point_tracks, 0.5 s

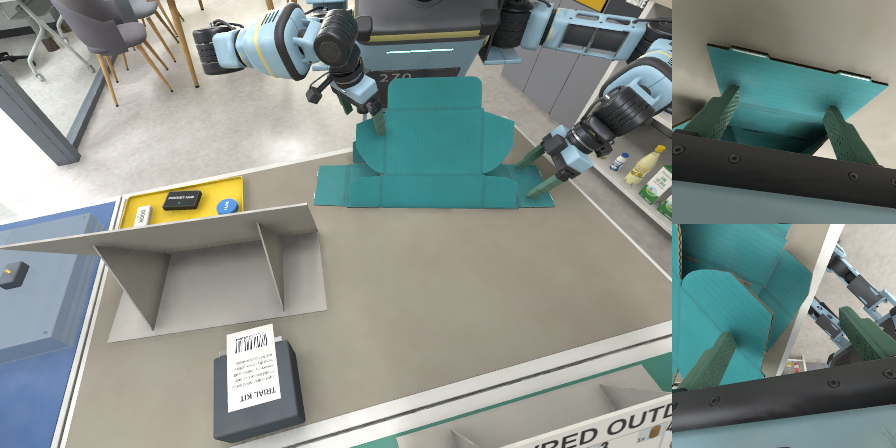R 66 -251 764, 32 43 85, -61 -59 53, 110. L 462 -110 772, -45 52 73, -9 79 -61, 89. Base. Camera 587, -7 -62 -78
0: (348.6, 76.8, 0.663)
1: (381.3, 129.7, 0.730)
2: (345.8, 106.8, 0.799)
10: (576.1, 142.9, 0.685)
11: (533.1, 194.2, 0.739)
12: (520.5, 162.4, 0.806)
base: (0.000, 0.000, 0.000)

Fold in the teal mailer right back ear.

0: (341.0, 73.5, 0.580)
1: (378.5, 135.4, 0.640)
2: (343.6, 108.4, 0.716)
10: (572.4, 148.0, 0.695)
11: (530.7, 198.5, 0.750)
12: (518.2, 166.4, 0.816)
